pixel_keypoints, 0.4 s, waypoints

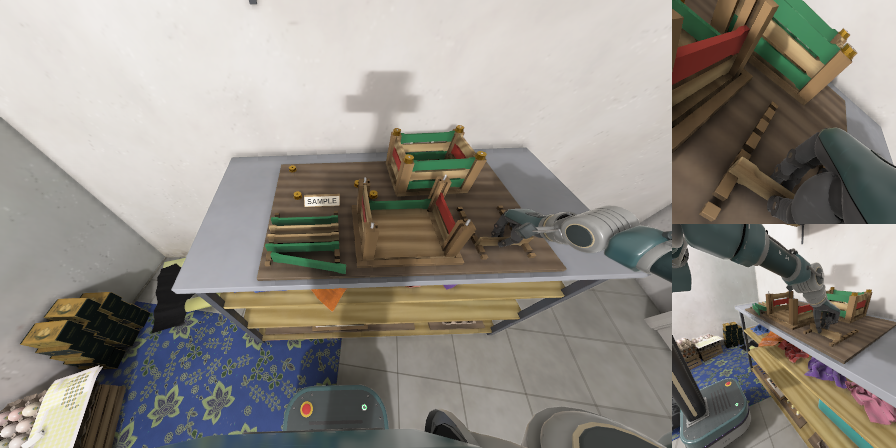R 455 42 619, 2 59 80, -3 -80 59, 5, tips 15 35 125, 24 55 126, 7 56 126, -10 41 66, -22 39 60. Base. Camera 1358, -2 -63 -77

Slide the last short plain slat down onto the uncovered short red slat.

R692479496664525500662517492t501515494i498493497m499493496r500500496l501500497 B501500500
